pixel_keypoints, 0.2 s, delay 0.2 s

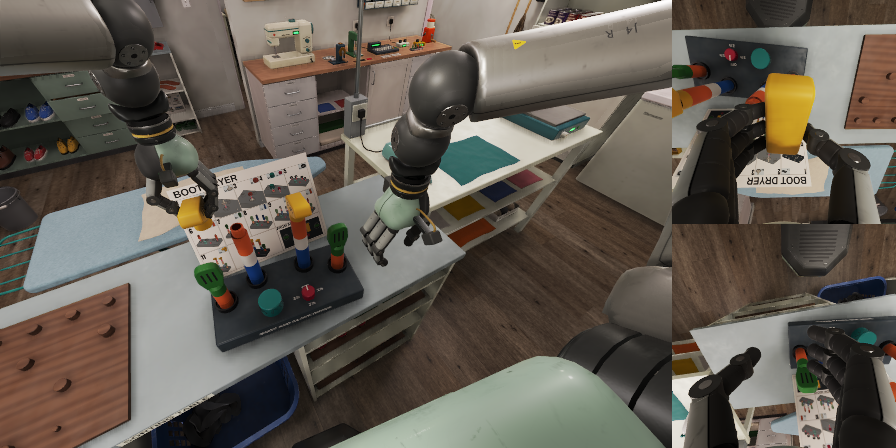R 116 43 532, 0 69 73, -92 29 -27, 54, tips 0 -37 145, 23 35 146, 0 35 147, -23 35 146. L -282 -33 524, 2 72 69, -92 29 -27, 32, tips 0 26 144, 23 -24 146, 0 -24 146, -23 -25 146. Base. Camera 1600, 0 -68 -73

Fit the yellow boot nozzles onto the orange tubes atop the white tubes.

R567463501574521503539540500t500500500i500500500m500500500r500500500 L364392549376474546395468537t500480493i500513496m500512497r500514496 B500500500
